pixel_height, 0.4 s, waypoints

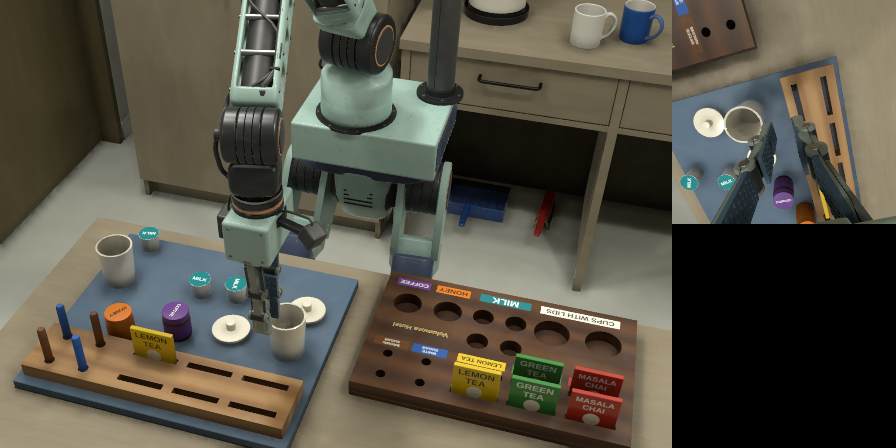R -94 814 853, 1 100 0, -29 0 -96, 23. Base. Camera 965, 0 61 79, 100 0 0

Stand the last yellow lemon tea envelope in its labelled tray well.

R152309133500500501500
